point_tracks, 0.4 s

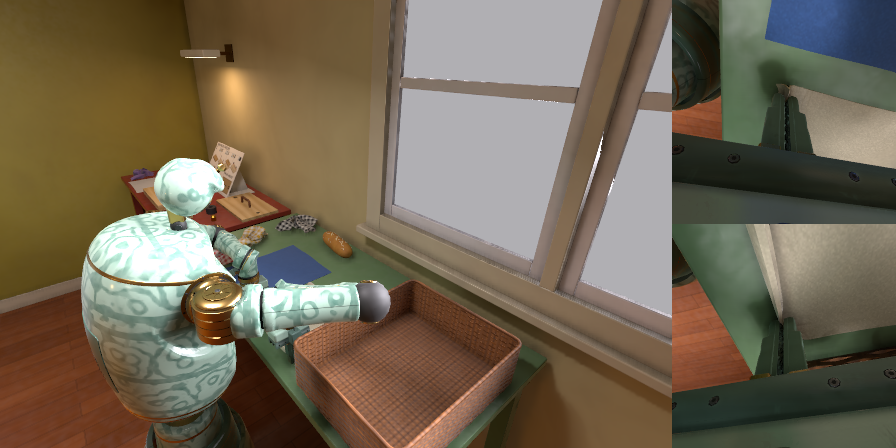R -126 391 1056, 8 94 34, 78 -27 56, 2. L -281 304 1241, 4 92 39, 79 -26 55, 2. Base. Camera 819, 0 -90 -43
0: (286.7, 322.2, 1.015)
1: (288.6, 358.5, 1.050)
2: (295.1, 354.9, 1.063)
10: (248.7, 281.6, 1.195)
11: (256.2, 310.3, 1.247)
12: (250.4, 312.9, 1.235)
base: (0.000, 0.000, 0.000)

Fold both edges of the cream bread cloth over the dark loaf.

0: (287.5, 319.9, 1.016)
1: (289.6, 356.4, 1.050)
2: (295.4, 353.2, 1.061)
10: (249.1, 279.9, 1.194)
11: (256.4, 308.8, 1.246)
12: (251.1, 311.1, 1.235)
